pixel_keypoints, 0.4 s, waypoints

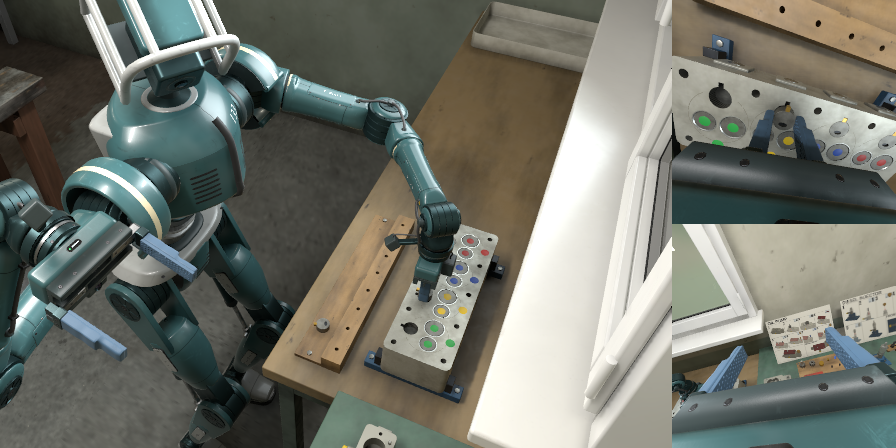R -203 93 679, 85 52 -10, -47 64 -61, 110. L 190 138 1291, -2 70 71, 36 -66 66, 29. Base. Camera 1142, 2 -70 -71

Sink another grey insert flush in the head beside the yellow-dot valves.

R231538500 L595541503591587501586609505 B500500500
